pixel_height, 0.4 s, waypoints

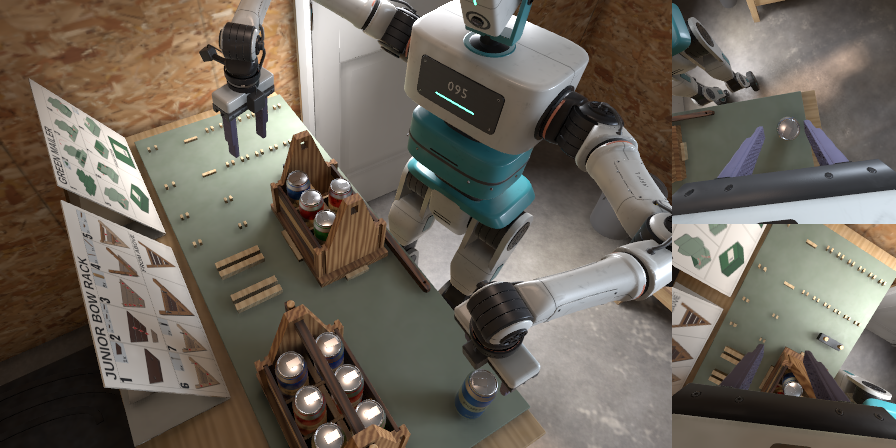R -198 723 820, -10 99 9, 64 -1 77, 73. L 260 766 310, 24 96 13, 47 1 -88, 73. Base. Camera 967, 0 78 62, 100 0 0

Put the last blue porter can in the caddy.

R228147206490501489500 L486375176500496499500 B500500500
